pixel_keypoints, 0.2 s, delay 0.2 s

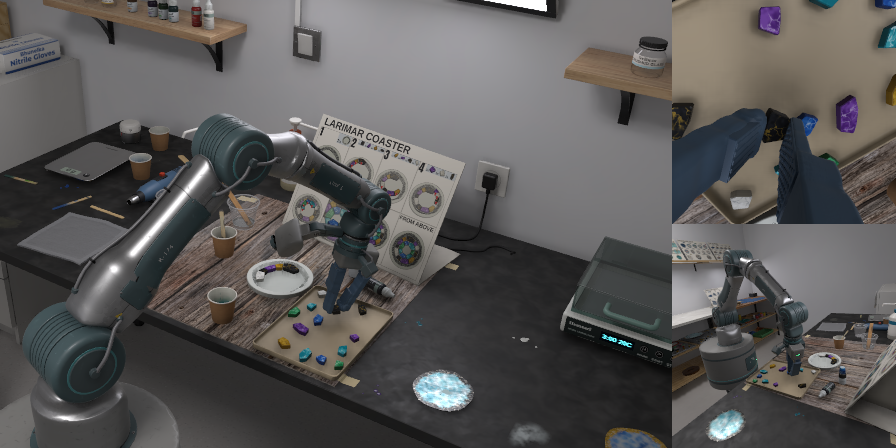R -10 173 1727, -29 88 37, -90 -12 -42, 16. Base. Camera 1034, 5 -87 -49

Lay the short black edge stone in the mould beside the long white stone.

R490538504485610508473602520 B500500500
